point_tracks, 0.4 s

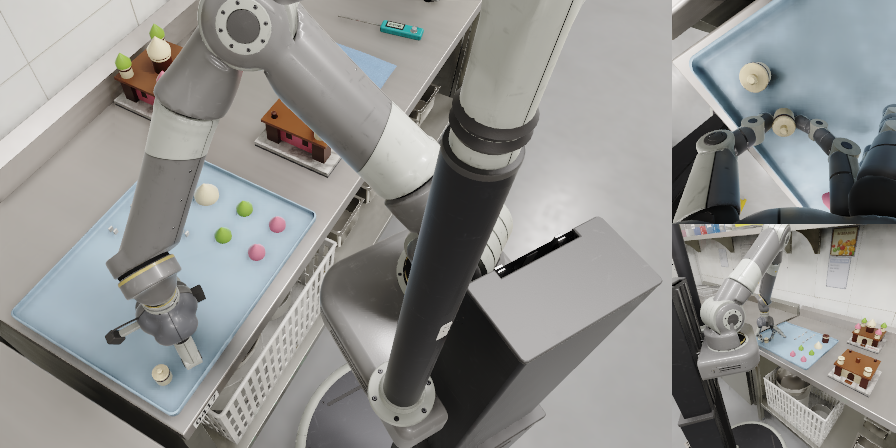R -281 218 1059, -1 56 83, -52 -71 48, 27, tips 0 -26 176, 30 124 157, 0 24 178, -30 124 157. Base. Camera 1031, 1 -56 -83
0: (168.1, 312.5, 0.960)
1: (188.0, 350.9, 1.048)
2: (178.2, 330.5, 1.070)
3: (0.000, -0.026, 0.176)
4: (0.030, 0.124, 0.157)
5: (0.000, 0.024, 0.178)
6: (-0.030, 0.124, 0.157)
base: (0.000, 0.000, 0.000)

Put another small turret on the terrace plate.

0: (168.1, 312.5, 0.960)
1: (186.2, 347.2, 1.052)
2: (179.9, 334.1, 1.066)
3: (0.000, -0.019, 0.174)
4: (0.030, 0.112, 0.167)
5: (0.000, 0.012, 0.174)
6: (-0.030, 0.112, 0.167)
